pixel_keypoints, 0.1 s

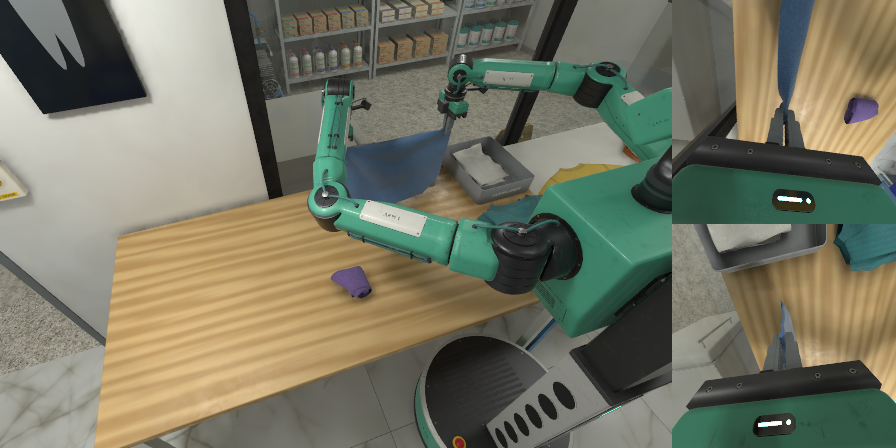R 386 -328 1222, 3 67 74, 30 70 -65, 6. L 16 -236 1152, 3 67 74, 30 70 -65, 4. Base. Camera 990, -2 -67 -74

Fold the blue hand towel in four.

R616310500606355503612362497 L503343500505394503503390497 B500500500
